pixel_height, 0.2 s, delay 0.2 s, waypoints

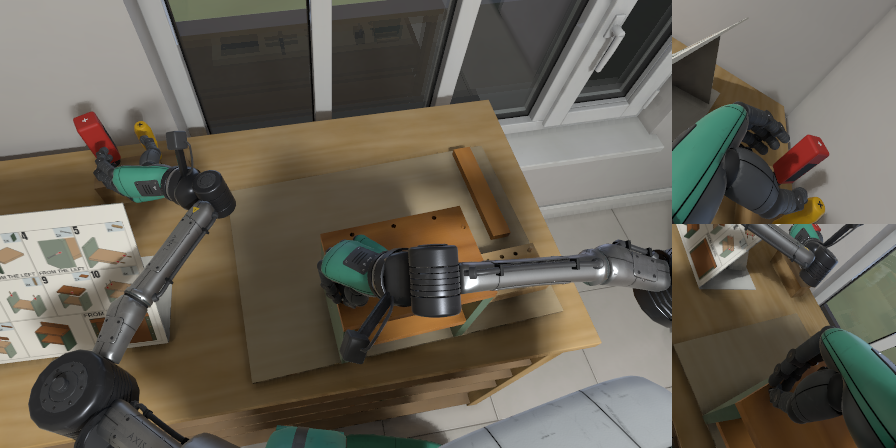R 16 626 243, 0 100 -1, -74 0 67, 1, tips 15 38 124, 24 53 126, 6 55 125, -10 40 65, -21 39 58. L -371 647 529, -46 24 86, 88 0 47, 54, tips 15 -12 124, 21 -81 126, 4 -82 126, -13 -82 122, -28 -84 110. Base. Camera 880, 1 87 50, 100 -1 0

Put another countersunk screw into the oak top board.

R343295253500501500507t500496500i500503500m500503500r500500501l500500500 L125148233499501500501t500500500i500499500m500500500r500500500 B500500500
